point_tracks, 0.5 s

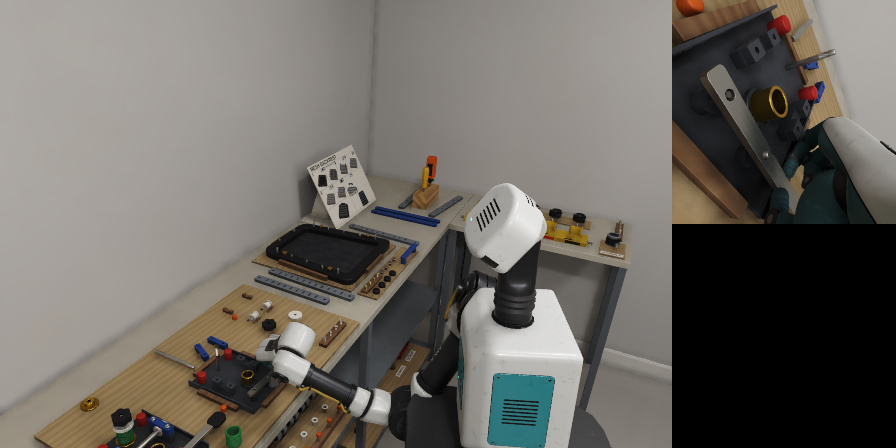R -158 391 1392, 17 64 75, -91 -19 37, 5, tips 19 32 107, 18 59 108, 6 45 63, -10 43 56, -22 42 51. Base. Camera 1773, 2 -91 -42
0: (264.0, 347.4, 1.303)
1: (280.3, 369.4, 1.388)
2: (272.3, 366.7, 1.397)
3: (0.019, 0.032, 0.107)
4: (0.018, 0.059, 0.108)
5: (0.006, 0.045, 0.063)
6: (-0.010, 0.043, 0.056)
7: (-0.022, 0.042, 0.051)
base: (0.000, 0.000, 0.000)

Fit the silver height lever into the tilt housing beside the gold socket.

0: (263.9, 347.5, 1.303)
1: (282.0, 370.1, 1.386)
2: (270.5, 366.2, 1.399)
3: (0.018, 0.023, 0.107)
4: (0.017, 0.069, 0.107)
5: (0.006, 0.044, 0.066)
6: (-0.010, 0.042, 0.058)
7: (-0.021, 0.041, 0.051)
